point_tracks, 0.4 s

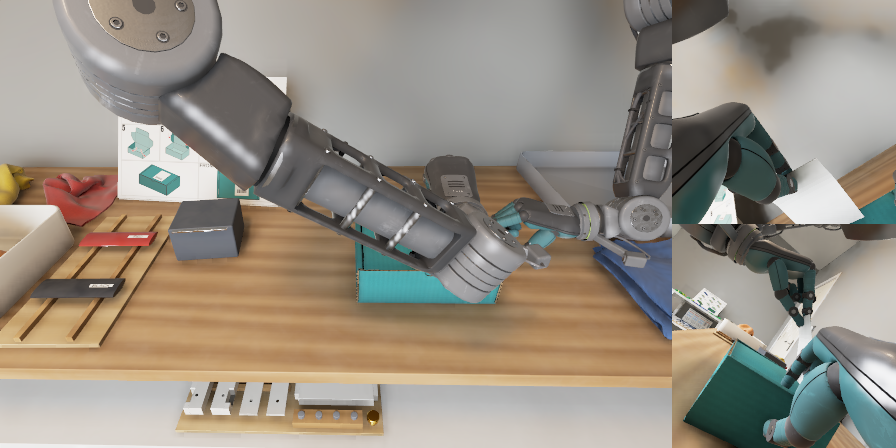R 272 42 666, -68 56 47, -72 -62 -30, 23, tips 15 20 124, 15 74 125, 6 43 74, -10 40 67. L 170 -47 604, 3 11 99, -2 99 -11, 0, tips 16 -40 124, 17 -51 126, 7 -45 64, -10 -43 57. Base. Camera 471, -1 -83 -55
0: (556.1, 207.5, 0.609)
1: (497.8, 254.6, 0.672)
2: (483.0, 239.7, 0.659)
3: (0.015, 0.020, 0.124)
4: (0.015, 0.074, 0.125)
5: (0.006, 0.043, 0.074)
6: (-0.010, 0.040, 0.067)
10: (465.4, 175.3, 0.484)
11: (442.3, 199.4, 0.603)
12: (442.1, 187.0, 0.605)
13: (0.016, -0.040, 0.124)
14: (0.017, -0.051, 0.126)
15: (0.007, -0.045, 0.064)
16: (-0.010, -0.043, 0.057)
base: (0.000, 0.000, 0.000)

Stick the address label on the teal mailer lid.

0: (556.2, 207.7, 0.610)
1: (497.8, 254.6, 0.672)
2: (483.5, 240.3, 0.660)
3: (0.015, 0.021, 0.124)
4: (0.015, 0.070, 0.125)
5: (0.006, 0.043, 0.075)
10: (464.8, 173.2, 0.485)
11: (441.9, 197.5, 0.603)
12: (441.7, 185.1, 0.605)
13: (0.018, -0.049, 0.121)
14: (0.018, -0.043, 0.123)
